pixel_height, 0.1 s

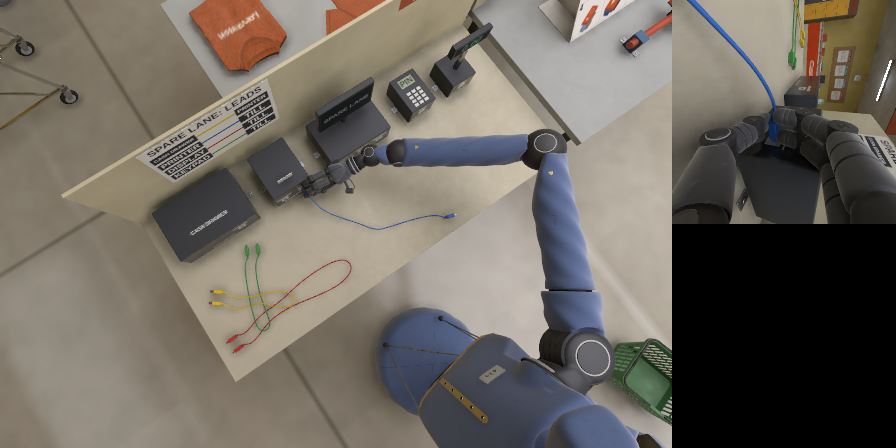R -95 1279 340, -86 29 -42, -29 -95 -6, 3, tips 0 -27 181, 15 -4 165, -15 1 170. Base. Camera 1339, 1 99 17, 100 -1 0

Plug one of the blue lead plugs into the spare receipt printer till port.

R306189062498500499497t500513496i500486490m500498500 B500500500
